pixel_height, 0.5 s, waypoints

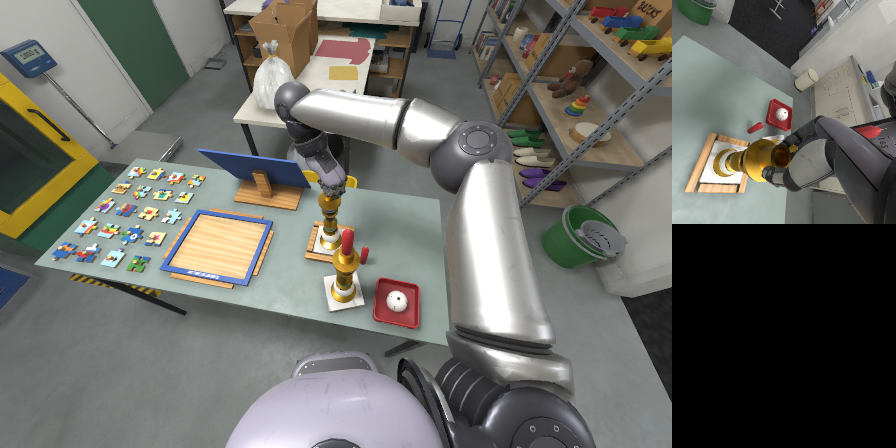R -14 415 366, -13 98 12, 74 17 -65, 16, tips 13 18 104, 12 57 105, 6 37 53, -8 36 46. Base. Head -5 57. Camera 679, 0 84 55, 100 0 0

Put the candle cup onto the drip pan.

R328191264508631503484t502514497i502486496m500499501r500500500 B500500500 E501499
